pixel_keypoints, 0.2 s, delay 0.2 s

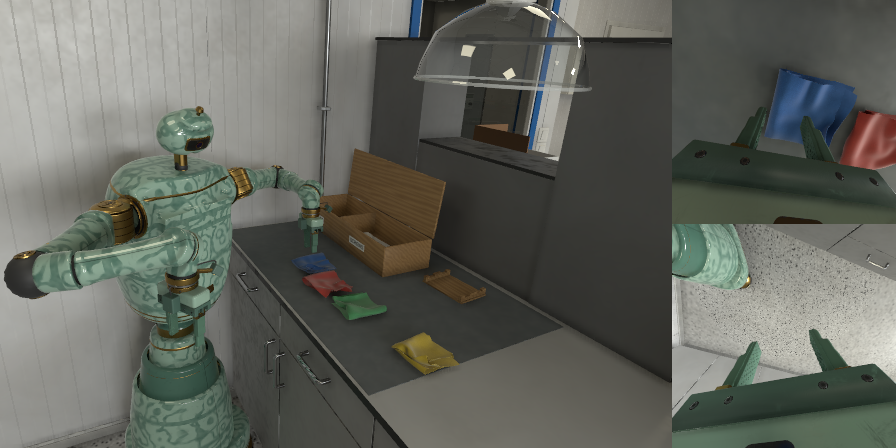R -331 244 1043, -5 94 35, 87 22 -45, 68. L -95 84 1754, -2 95 32, 49 29 -82, 48. Base. Camera 1644, 5 -94 -34

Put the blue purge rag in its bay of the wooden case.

R347591500 L473491503 B500500500
